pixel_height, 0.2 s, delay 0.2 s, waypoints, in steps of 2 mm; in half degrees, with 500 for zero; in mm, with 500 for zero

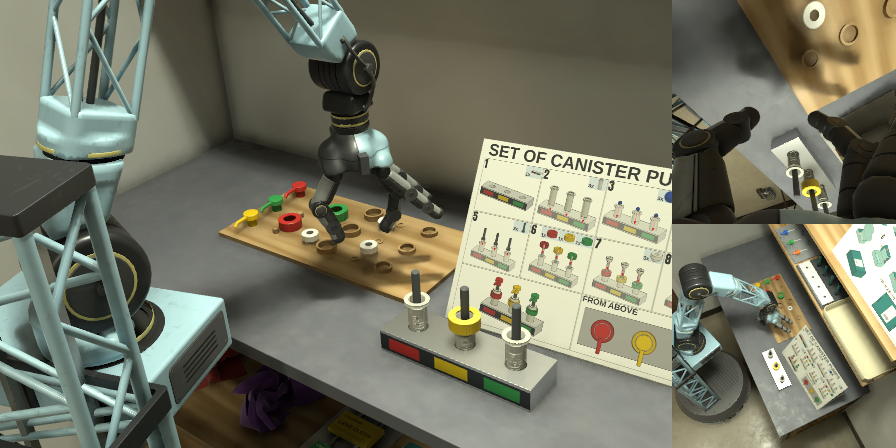R -20 645 1175, 1 100 -1, 97 -1 26, 60, tips 0 -43 176, 30 125 157, 0 41 178, -30 123 159. Camera 1637, -5 48 88, 100 10 0

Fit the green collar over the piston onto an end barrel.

R350214482500500501501i500500500m500500500r500502498
